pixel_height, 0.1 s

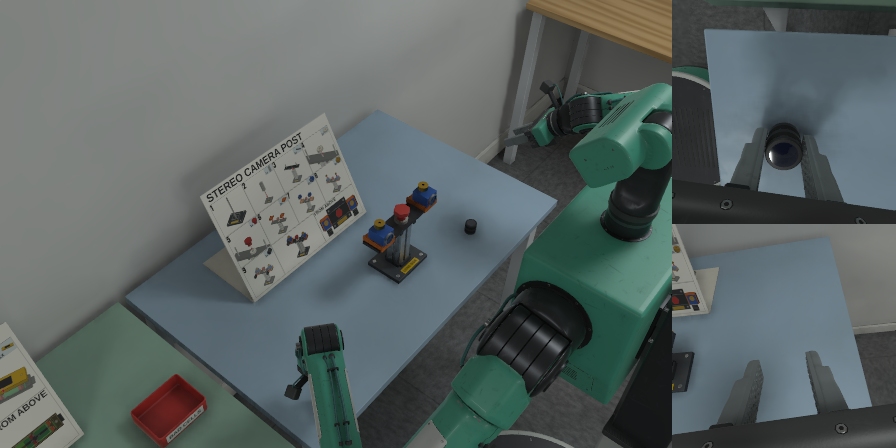R 441 1186 1465, -60 67 44, 59 1 81, 40. L -32 1420 862, 0 100 0, -66 0 75, 31. Base. Camera 1444, 0 71 70, 100 0 0

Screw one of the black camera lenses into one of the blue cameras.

R513136258 L323399023500500500470 B500500500
